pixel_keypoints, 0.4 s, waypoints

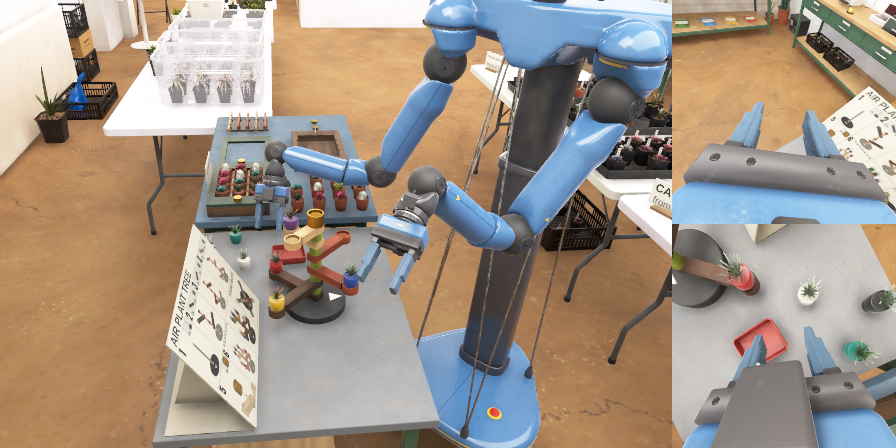R -206 5 1628, -12 99 5, -98 -13 16, 56. L 78 102 977, -46 81 -37, -86 -29 43, 56. Base. Camera 989, 2 -85 -53

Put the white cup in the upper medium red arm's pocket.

R435456527432512501410504509 L568502500 B500500500
